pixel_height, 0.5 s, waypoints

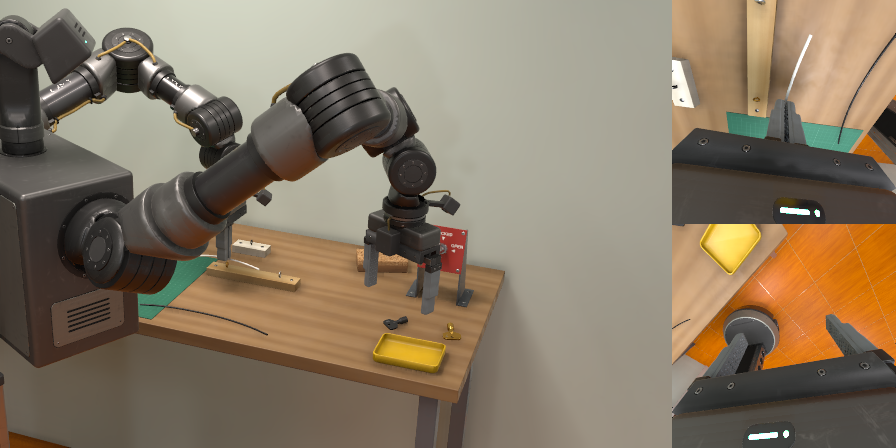R 127 644 1286, 0 100 0, 69 0 -72, 110. L -194 788 1714, 0 100 0, -38 1 -92, 3. Base. Camera 860, 2 38 92, 100 -5 0

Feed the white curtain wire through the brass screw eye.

R398291216500500500500 L189236073500487500497 B500500500
